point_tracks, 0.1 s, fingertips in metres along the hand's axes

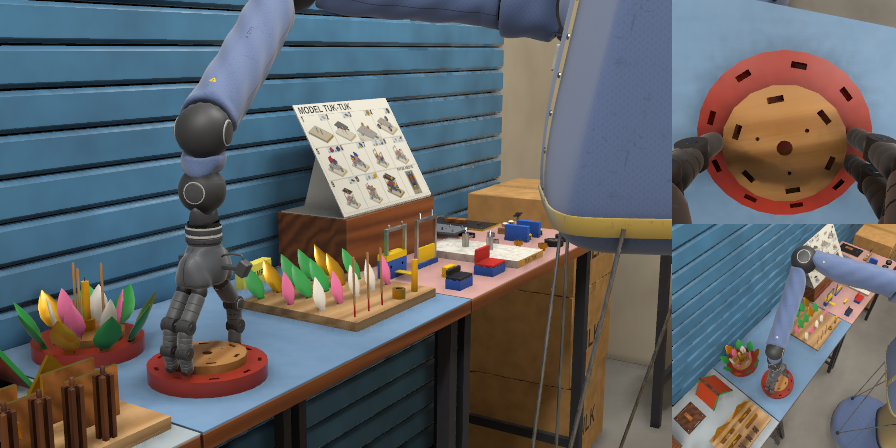R -212 204 1468, 1 98 19, -48 17 -86, 127, tips 0 -75 177, 15 75 178, -15 75 178. Base. Camera 503, -1 -98 -19
0: (204.5, 275.8, 1.445)
1: (233.0, 333.9, 1.531)
2: (178.8, 359.5, 1.404)
3 thumb: (0.000, -0.075, 0.177)
4 index: (0.015, 0.075, 0.178)
5 middle: (-0.015, 0.075, 0.178)
base: (0.000, 0.000, 0.000)

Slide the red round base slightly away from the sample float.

0: (204.3, 275.7, 1.445)
1: (232.5, 334.1, 1.529)
2: (179.3, 359.2, 1.405)
3 thumb: (0.000, -0.073, 0.178)
4 index: (0.015, 0.074, 0.179)
5 middle: (-0.015, 0.073, 0.179)
